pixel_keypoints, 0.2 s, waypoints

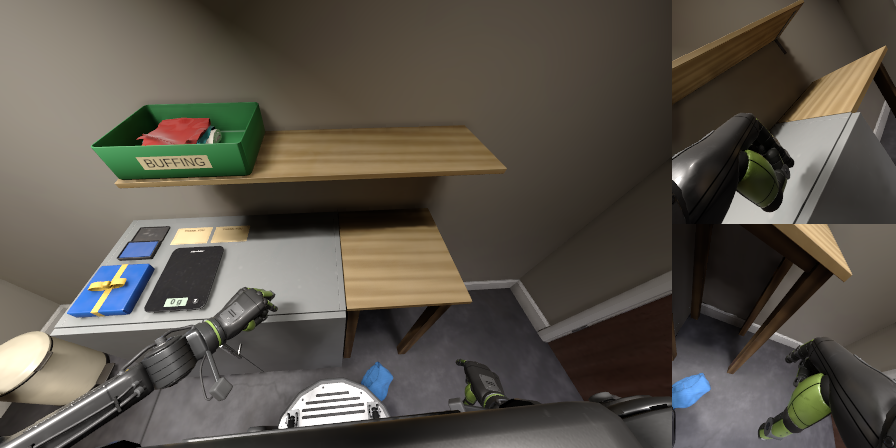R 347 442 622, -2 68 74, 26 -71 66, 62, tips 15 -6 124, 15 99 126, 7 43 74, -10 40 66, -21 39 59. L -161 215 572, 31 28 91, -54 84 -8, 0, tips 21 -44 80, 18 -47 124, 6 -43 74, -10 -40 66, -22 -38 60. Base. Camera 1441, 0 -67 -74

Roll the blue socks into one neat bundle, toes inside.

R644724500625759505622713496t500500500i500500500m500500500r500500500l500500500 L404629501434629501439619501t500499501i500499500m500500500r500500500l500500500 B491512532
